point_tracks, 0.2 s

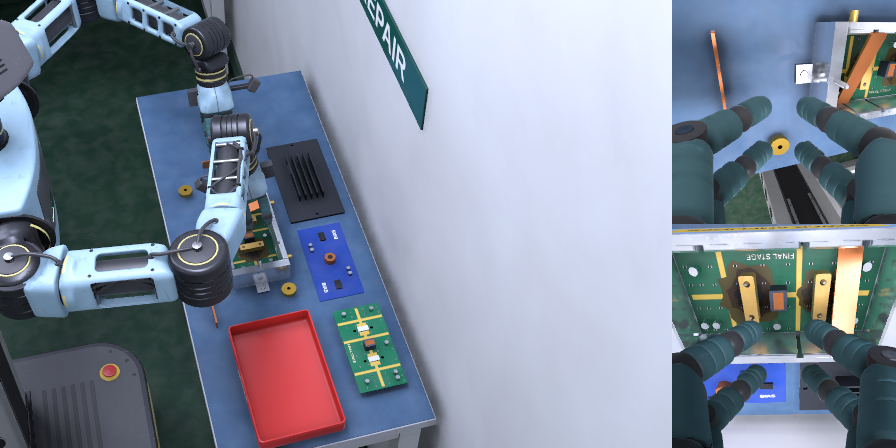R -152 -22 1930, 12 61 79, -26 -75 61, 27, tips 18 -22 131, 19 21 131, -19 21 131, -19 -21 132. L -227 -159 2010, 6 84 54, 26 51 -82, 16, tips 19 16 131, 19 -16 131, -19 -16 131, -19 16 131. Base. Camera 2349, 3 -64 -77
0: (242.9, 170.1, 1.836)
1: (257.4, 220.5, 1.915)
2: (252.2, 202.1, 1.944)
3: (0.018, -0.022, 0.131)
4: (0.019, 0.021, 0.131)
5: (-0.019, 0.021, 0.131)
6: (-0.019, -0.021, 0.132)
10: (212.0, 86.8, 1.945)
11: (221.2, 146.4, 1.996)
12: (218.1, 138.3, 2.025)
13: (0.019, 0.016, 0.131)
14: (0.019, -0.016, 0.131)
15: (-0.019, -0.016, 0.131)
16: (-0.019, 0.016, 0.131)
base: (0.000, 0.000, 0.000)

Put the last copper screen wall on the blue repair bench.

0: (238.2, 160.4, 1.853)
1: (260.9, 207.8, 1.934)
2: (256.2, 189.8, 1.962)
10: (203.4, 71.7, 1.952)
11: (214.8, 134.1, 1.975)
12: (212.5, 130.6, 2.007)
14: (0.019, -0.015, 0.131)
15: (-0.019, -0.016, 0.130)
16: (-0.019, 0.015, 0.131)
